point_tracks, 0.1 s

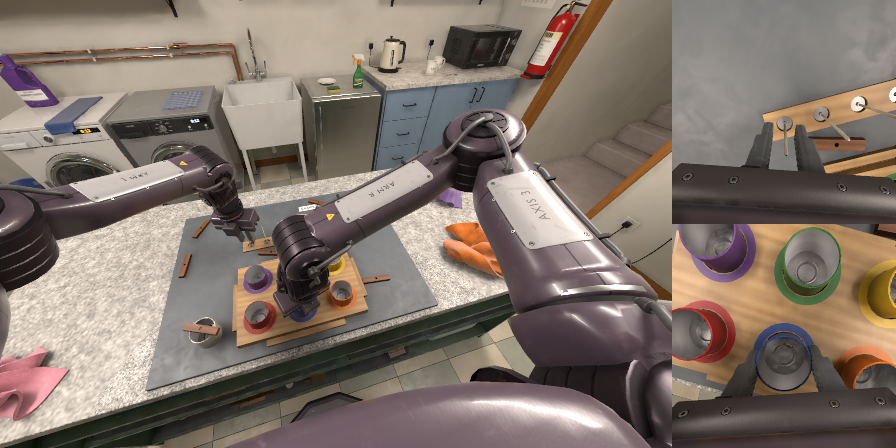R -85 190 556, -16 50 85, 81 -43 40, 54. L -274 43 697, 1 58 81, 100 6 -5, 24. Base. Camera 599, 0 -68 -74
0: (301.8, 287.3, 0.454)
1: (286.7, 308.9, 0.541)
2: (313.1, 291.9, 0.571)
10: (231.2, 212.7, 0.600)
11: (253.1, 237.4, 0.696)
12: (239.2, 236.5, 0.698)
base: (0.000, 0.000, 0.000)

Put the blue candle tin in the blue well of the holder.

0: (302.0, 289.3, 0.461)
1: (288.8, 309.1, 0.550)
2: (311.5, 294.4, 0.576)
10: (233.7, 218.7, 0.615)
11: (254.7, 241.9, 0.712)
12: (241.2, 241.0, 0.714)
